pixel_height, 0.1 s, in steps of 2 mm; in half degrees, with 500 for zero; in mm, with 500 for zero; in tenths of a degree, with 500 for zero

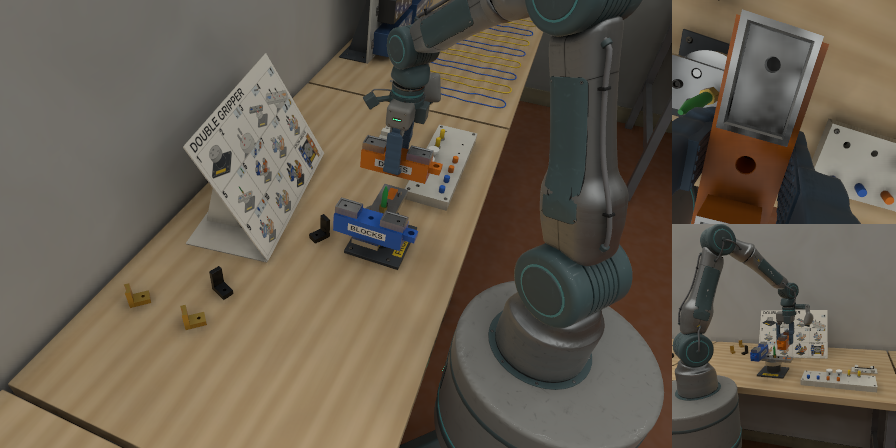R 153 664 952, 0 100 1, 37 -1 93, 43. Base. Camera 1695, 2 67 74, 100 -3 0

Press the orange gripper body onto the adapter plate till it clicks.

R397168498500502500490 B500500500
